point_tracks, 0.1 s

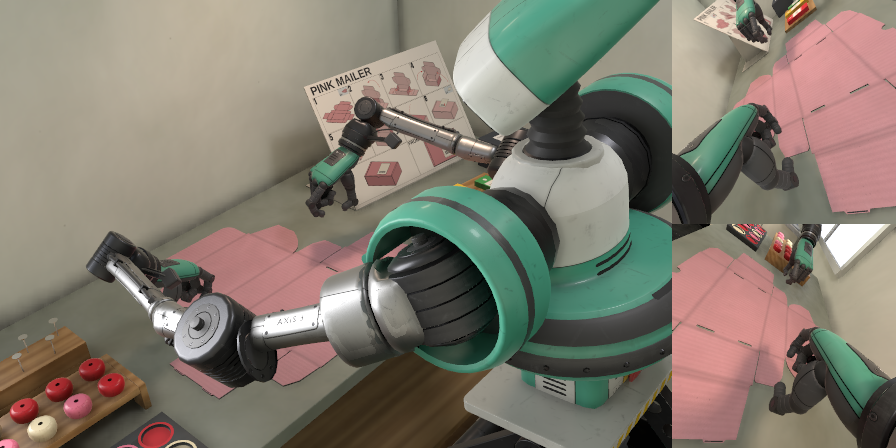R -6 -18 1493, 1 90 44, -84 25 -48, 26, tips 16 18 107, 16 75 107, 6 44 74, -10 40 66, -21 39 59. L -254 158 1298, 14 82 55, -53 53 -66, 25, tips 16 -19 106, 16 -75 108, 6 -44 74, -10 -40 66, -21 -39 60. Base. Camera 808, -9 -86 -50
0: (331.2, 159.5, 1.440)
1: (341.5, 211.4, 1.504)
2: (322.7, 216.9, 1.482)
3: (0.016, 0.018, 0.107)
4: (0.016, 0.075, 0.107)
5: (0.006, 0.044, 0.074)
6: (-0.010, 0.040, 0.066)
7: (-0.021, 0.039, 0.059)
10: (175.2, 258.3, 1.232)
11: (184.2, 319.5, 1.283)
12: (200.9, 304.0, 1.313)
13: (0.016, -0.019, 0.106)
14: (0.016, -0.075, 0.108)
15: (0.006, -0.044, 0.074)
16: (-0.010, -0.040, 0.066)
17: (-0.021, -0.039, 0.060)
base: (0.000, 0.000, 0.000)

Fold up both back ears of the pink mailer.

0: (327.4, 174.7, 1.460)
1: (338.0, 224.9, 1.525)
2: (320.2, 231.2, 1.502)
3: (0.016, 0.018, 0.106)
5: (0.006, 0.044, 0.075)
7: (-0.021, 0.039, 0.060)
10: (175.1, 258.4, 1.231)
11: (184.0, 319.6, 1.283)
12: (200.9, 304.0, 1.313)
